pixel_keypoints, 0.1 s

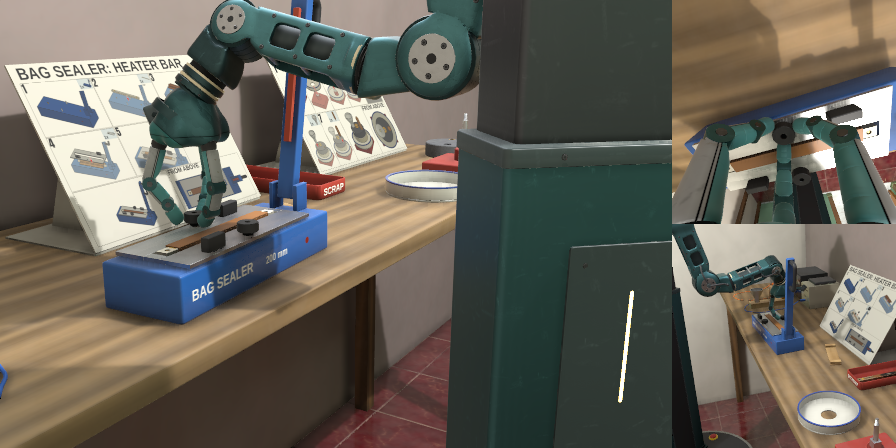R -186 -15 992, 0 96 26, 97 -7 23, 27, tips 0 -22 152, 18 11 152, -19 11 152. Base. Camera 326, 0 -97 -26

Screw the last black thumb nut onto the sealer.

R354346500341487489375477511t500497500i503502500m498501500
